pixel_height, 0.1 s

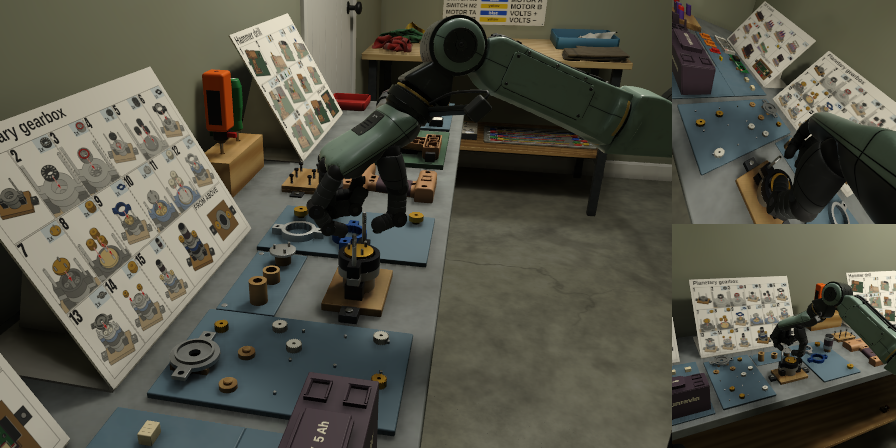R 29 347 725, -1 100 -5, -96 -2 -29, 17, tips 22 31 129, 23 82 131, 8 52 89, -13 48 80. Camera 437, 0 42 91, 100 0 0

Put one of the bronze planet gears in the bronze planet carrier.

R363255087501494501496t500502500i501496500m500500500r500500499
